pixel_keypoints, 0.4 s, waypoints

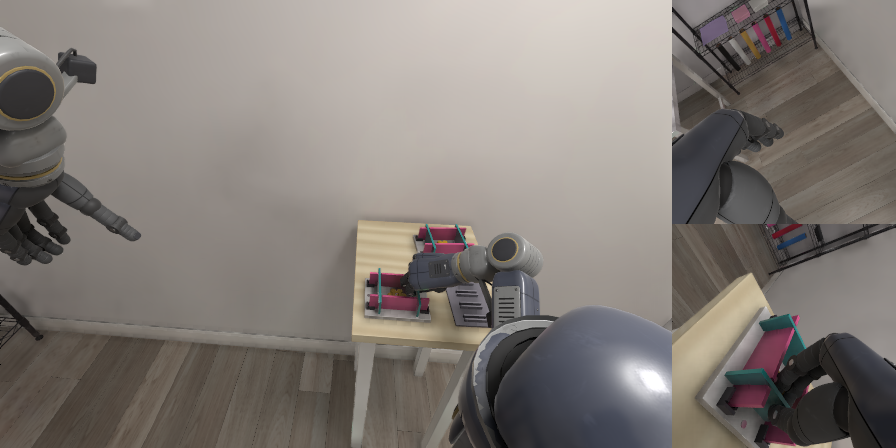R 184 147 718, -2 41 91, -100 -5 0, 0, tips 15 39 124, 24 54 125, 7 53 126, -10 42 56, -22 42 51. L -322 18 419, 22 64 74, 97 -9 -21, 96, tips 15 12 123, 21 -106 124, 4 -106 125, -13 -107 122, -28 -104 102. Base. Camera 608, 0 -79 -62

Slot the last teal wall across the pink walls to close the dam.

R596570491586591492574591492t500495500i500505500m500505500r500500501l500500500 L168414501294513501223524501 B500500500
